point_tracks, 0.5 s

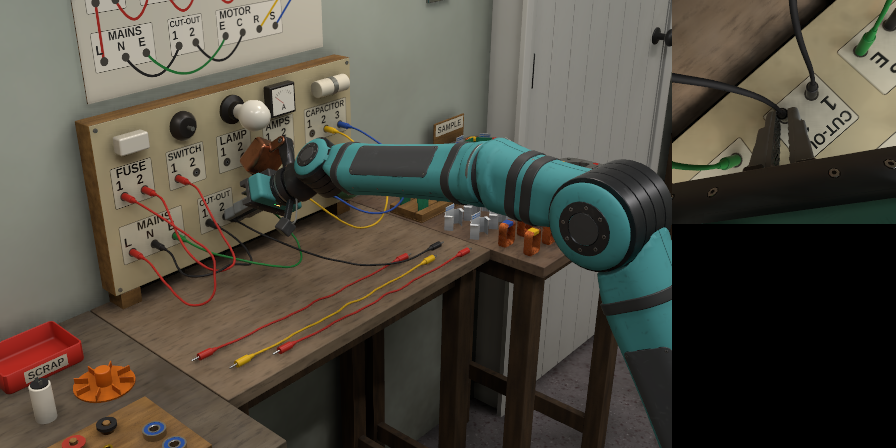R -191 -18 1541, -76 36 54, -62 -18 -76, 10. Base. Camera 723, -3 -91 -41
0: (280.0, 189.2, 1.477)
1: (239.3, 214.9, 1.553)
2: (227.8, 211.9, 1.530)
base: (0.000, 0.000, 0.000)

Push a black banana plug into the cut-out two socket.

0: (279.7, 189.6, 1.477)
1: (241.8, 216.0, 1.559)
2: (224.6, 211.4, 1.524)
base: (0.001, 0.000, 0.000)
